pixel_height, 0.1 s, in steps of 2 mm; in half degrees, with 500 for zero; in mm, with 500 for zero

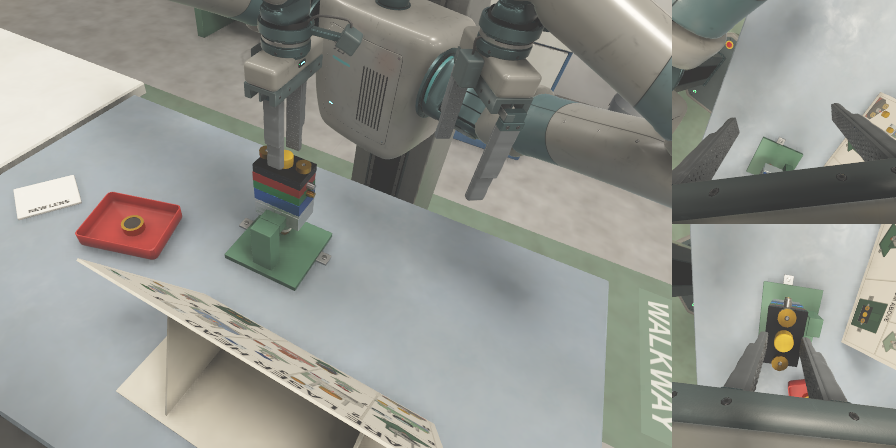R -41 422 543, 0 100 0, -44 0 -90, 44. L 216 378 497, 0 100 0, 15 0 -99, 128. Camera 1495, 7 73 68, 100 -9 0

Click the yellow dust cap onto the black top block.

R284122562500500500540 L458158559
